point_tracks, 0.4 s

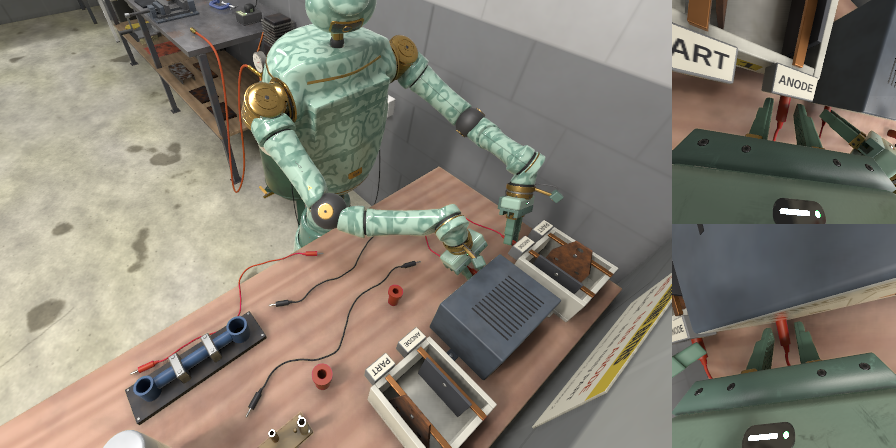R 376 132 942, 53 64 55, -73 68 -9, 30. L 486 41 966, -3 96 29, -73 18 -66, 30. Base. Camera 842, 0 -66 -76
0: (459.4, 244.6, 0.875)
1: (480.4, 265.2, 0.944)
2: (467.6, 278.0, 0.939)
10: (518.1, 195.4, 0.931)
11: (506.6, 239.6, 0.950)
12: (513.6, 235.9, 0.983)
base: (0.000, 0.000, 0.000)

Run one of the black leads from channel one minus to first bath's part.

0: (457.8, 241.5, 0.869)
1: (479.2, 262.6, 0.938)
2: (466.3, 275.4, 0.933)
10: (518.9, 191.8, 0.930)
11: (507.5, 236.2, 0.948)
12: (514.5, 232.7, 0.981)
base: (0.000, 0.000, 0.001)
